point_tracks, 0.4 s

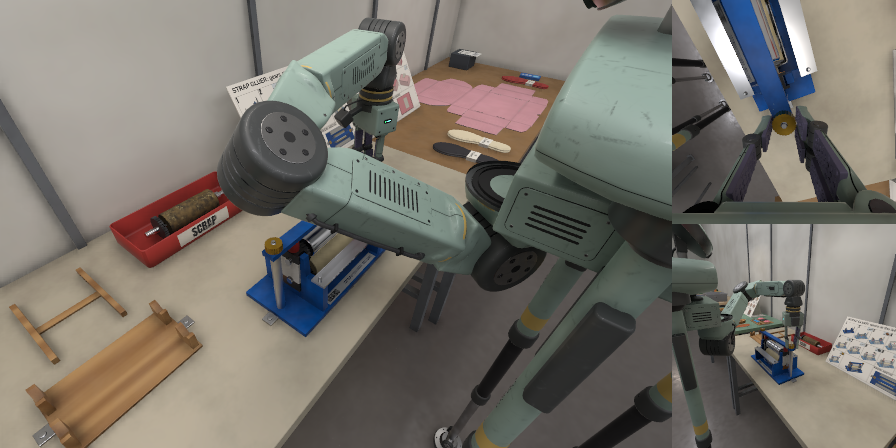R 70 -122 758, -2 76 65, -54 -55 63, 29. Base. Camera 1385, 3 -76 -65
0: (372.9, 112.3, 0.680)
1: (374.7, 171.4, 0.742)
2: (361.0, 161.2, 0.773)
base: (0.000, 0.000, 0.000)

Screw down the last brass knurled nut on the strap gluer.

0: (373.3, 112.4, 0.680)
1: (365.2, 170.9, 0.743)
2: (370.2, 161.9, 0.772)
